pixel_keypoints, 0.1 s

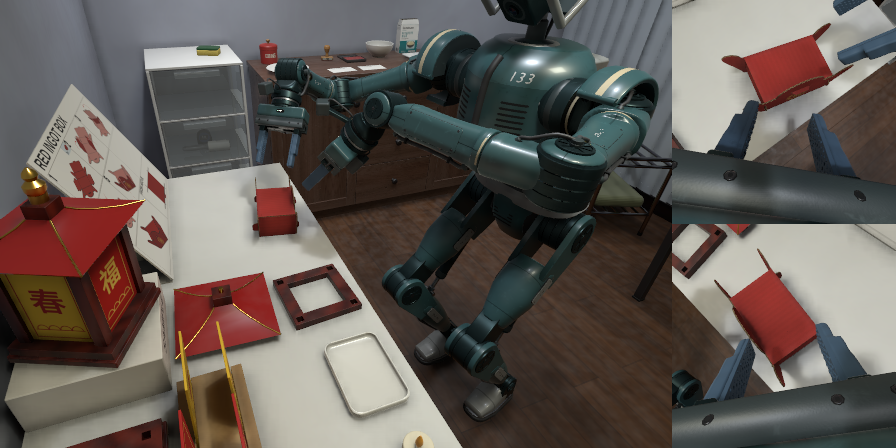R -137 -144 960, -17 98 -9, -97 -15 19, 63. L -41 -95 863, -61 48 63, 41 -48 77, 51. Base. Camera 534, 2 -83 -55

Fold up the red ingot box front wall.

R454308516463387509421376526 L519368468493409488469441453 B500500500
